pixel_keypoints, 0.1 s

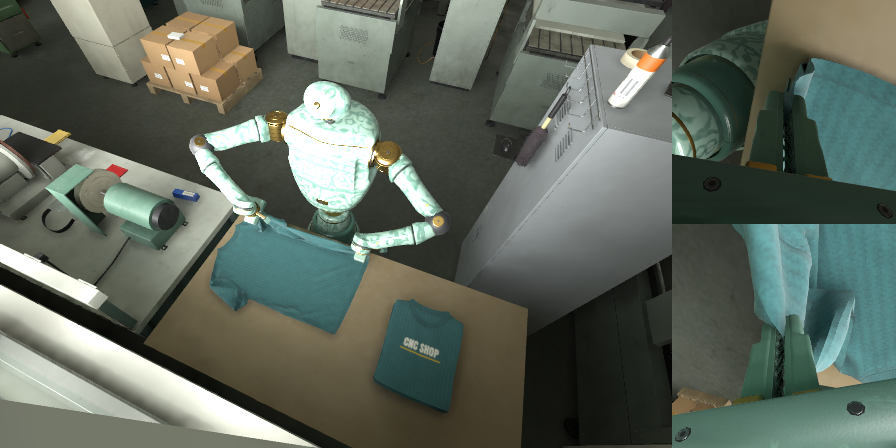R -330 -36 1436, 15 19 97, -35 93 -12, 4. L 127 131 1411, 12 27 96, -35 91 -21, 4. Base. Camera 1283, 2 -58 -81

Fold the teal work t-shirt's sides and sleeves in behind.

R414488497425493497425496498 L525539498526545500527542498 B500500500
